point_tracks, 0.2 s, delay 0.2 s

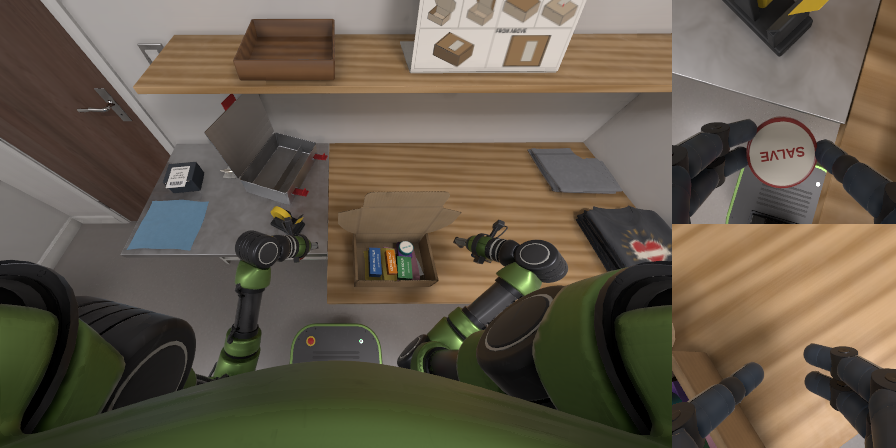R 427 79 718, 21 13 97, 87 43 -24, 29, tips 0 -24 146, 12 23 147, -12 23 147. L -121 84 725, -8 18 98, 98 -17 11, 43, tips 0 30 145, 12 -28 146, -12 -32 146. Base. Head 0 60. Camera 802, 0 -50 -87
0: (484.6, 246.7, 0.602)
1: (460.4, 244.2, 0.724)
2: (476.0, 251.3, 0.712)
3: (0.000, -0.024, 0.146)
4: (0.012, 0.023, 0.147)
5: (-0.012, 0.023, 0.147)
10: (293.7, 246.0, 0.608)
11: (307.2, 247.3, 0.729)
12: (287.7, 250.9, 0.722)
13: (0.000, 0.030, 0.145)
14: (0.012, -0.028, 0.146)
15: (-0.012, -0.032, 0.146)
base: (0.000, 0.000, 0.000)
head: (0.001, 1.048)

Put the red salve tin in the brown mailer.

0: (484.5, 246.6, 0.602)
1: (460.4, 244.2, 0.724)
2: (475.9, 251.2, 0.712)
3: (0.000, -0.023, 0.146)
5: (-0.012, 0.022, 0.147)
10: (328.1, 249.3, 0.600)
11: (335.1, 251.8, 0.719)
12: (320.0, 253.6, 0.716)
13: (0.000, 0.021, 0.142)
14: (0.012, -0.019, 0.144)
15: (-0.012, -0.023, 0.144)
head: (-0.001, 1.048)
